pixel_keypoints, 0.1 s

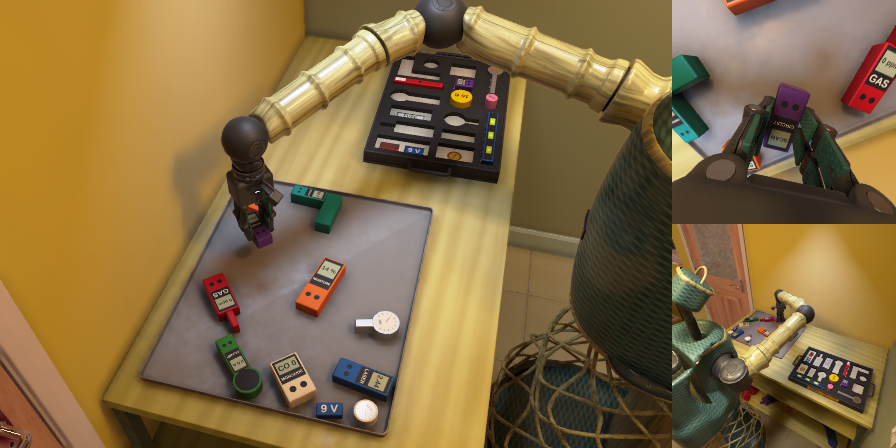R -171 -2 1365, 0 68 73, -86 37 -35, 35. Base. Camera 1899, 0 -68 -73

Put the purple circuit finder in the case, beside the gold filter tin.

R434410505449465504429479505 B500500500
